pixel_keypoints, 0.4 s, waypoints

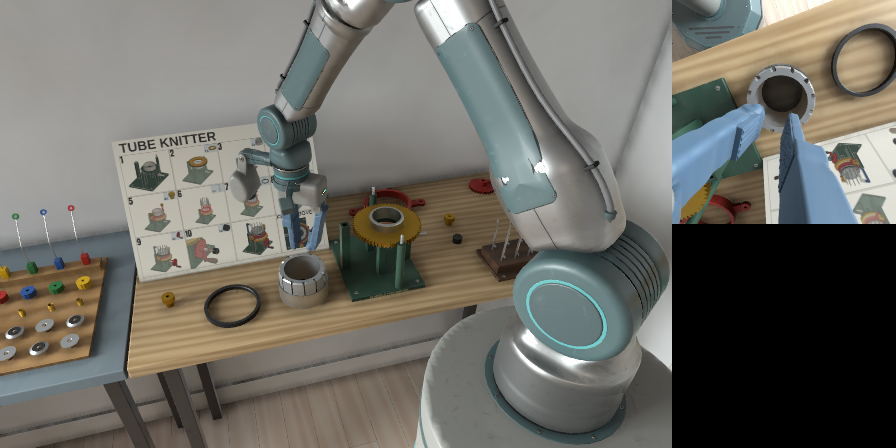R -74 32 964, 3 81 59, -93 -19 30, 22. Base. Camera 727, -3 -80 -60

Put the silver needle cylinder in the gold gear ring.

R450458505464537504445531504 B500501500
